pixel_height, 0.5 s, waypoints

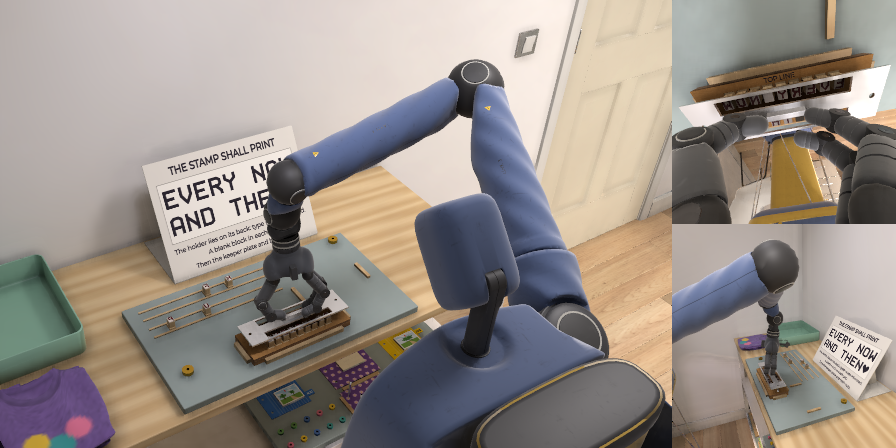R -21 1225 1300, 13 98 -14, 94 -7 34, 36, tips 0 -30 159, 15 33 162, -15 23 158. Base. Camera 1310, 4 60 80, 100 -6 0

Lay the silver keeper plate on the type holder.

R293315083500500500485t500507497i500490496m500500500 B500500500
